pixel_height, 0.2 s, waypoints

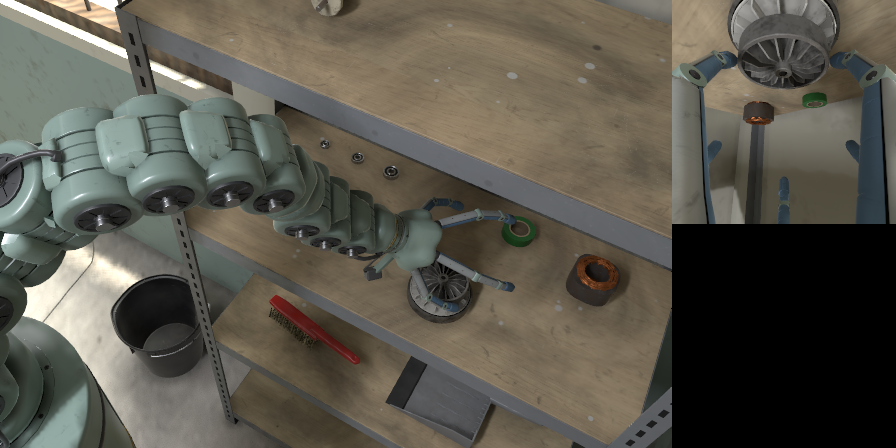R 257 875 626, 74 62 26, 27 -63 73, 171, tips 0 -93 192, 87 -28 192, 54 74 192, -54 74 192, -88 -29 192. Camera 984, 3 79 62, 100 -3 0

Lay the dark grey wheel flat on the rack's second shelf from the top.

R468255108500500500493t500505500i496501500m499499499r502497500l504501500
